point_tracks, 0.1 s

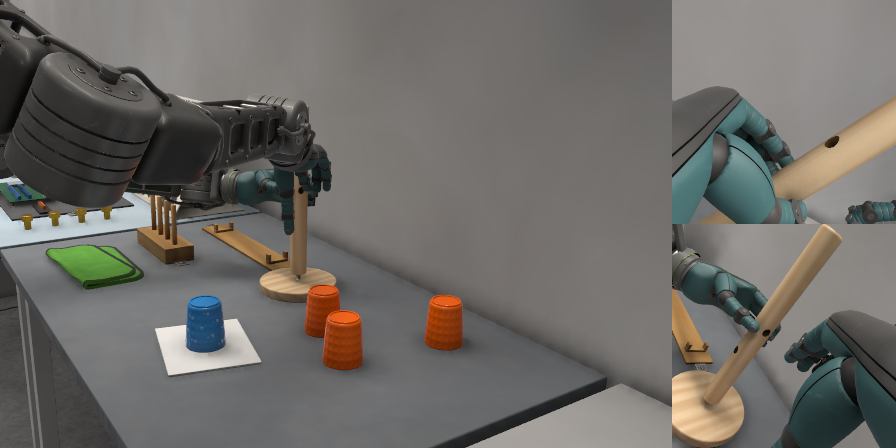R -56 -30 1093, 6 81 58, 24 -57 78, 96, tips 15 -12 123, 21 106 124, 4 106 125, -13 107 122. L -63 -62 1232, 55 22 -80, -83 14 -53, 24, tips 15 -25 124, 21 -63 126, 4 -64 125, -13 -63 122. Base. Camera 1262, 2 -96 -27
0: (291.5, 135.6, 1.023)
1: (288.1, 225.4, 1.047)
2: (309.0, 184.1, 1.138)
3: (0.015, -0.012, 0.123)
4: (0.021, 0.106, 0.124)
5: (0.004, 0.106, 0.125)
6: (-0.013, 0.107, 0.122)
10: (266.5, 175.9, 1.329)
11: (288.0, 189.0, 1.220)
12: (309.5, 186.1, 1.244)
13: (0.015, -0.025, 0.124)
14: (0.021, -0.063, 0.126)
15: (0.004, -0.064, 0.125)
16: (-0.013, -0.063, 0.122)
base: (0.000, 0.000, 0.000)

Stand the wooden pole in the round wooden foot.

0: (291.7, 135.6, 1.023)
1: (288.3, 225.4, 1.047)
2: (309.1, 184.1, 1.138)
10: (266.5, 177.5, 1.329)
11: (291.6, 190.1, 1.225)
12: (305.9, 188.2, 1.241)
13: (0.015, -0.048, 0.117)
14: (0.020, -0.048, 0.120)
15: (0.004, -0.061, 0.124)
16: (-0.012, -0.058, 0.120)
